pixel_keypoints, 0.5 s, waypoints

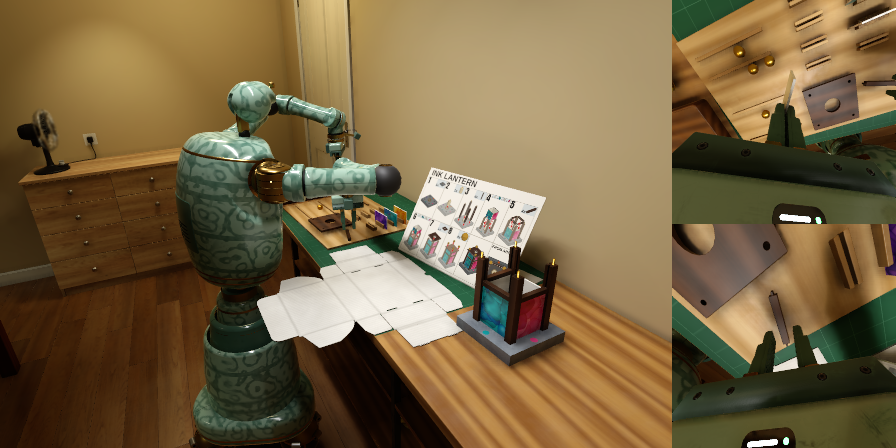R 47 6 1546, 7 93 37, 99 -9 5, 26. L 16 -222 1736, 11 91 39, -16 41 -90, 2. Base. Camera 660, -6 -92 -39

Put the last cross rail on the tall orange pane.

R509455503505502504517500504 L483349550487390553485389546 B500500500
